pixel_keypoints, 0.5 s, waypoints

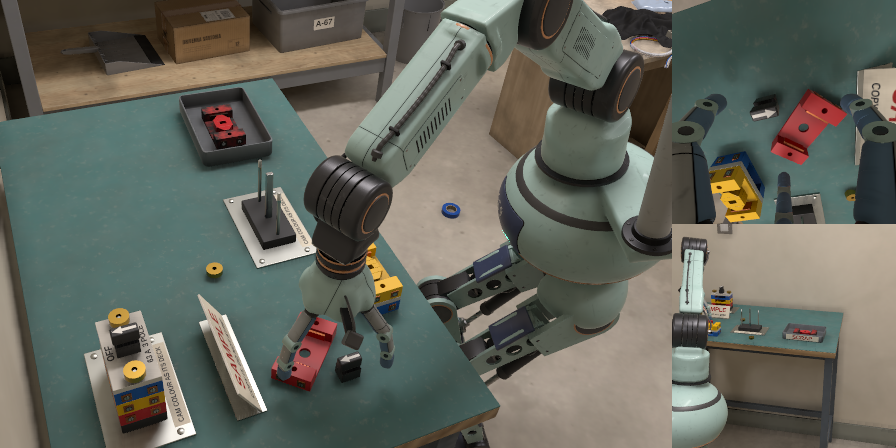R -7 155 938, -8 73 68, -94 -28 19, 138, tips 0 -77 146, 67 38 147, -67 39 147. Camera 796, 9 -73 -68

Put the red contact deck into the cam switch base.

R499604522546717522440666518t500499500i499500501m500500500
